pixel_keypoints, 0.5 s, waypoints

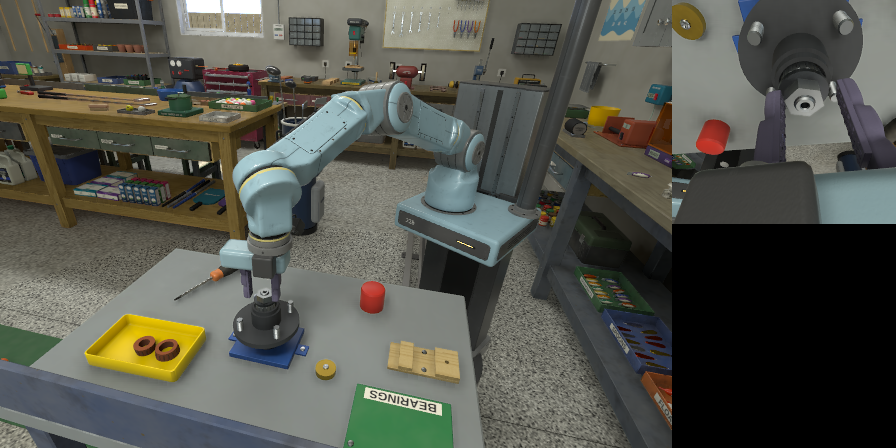R -107 116 599, -4 89 45, -99 -10 10, 37. Camera 505, 3 -89 -46

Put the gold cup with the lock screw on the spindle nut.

R451491462473593465433586467
